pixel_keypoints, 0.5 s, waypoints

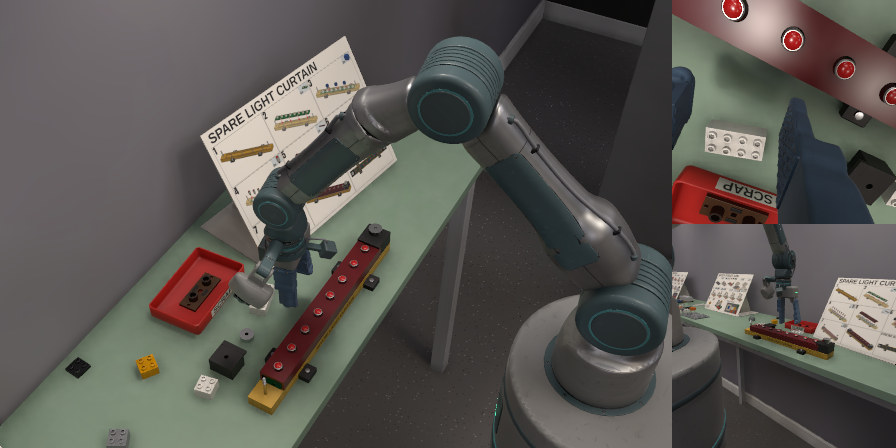R -83 131 1547, 1 70 72, -32 68 -66, 60. Base. Camera 1276, 0 -70 -71

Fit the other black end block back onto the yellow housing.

R419591478415633479434682480 B500500500
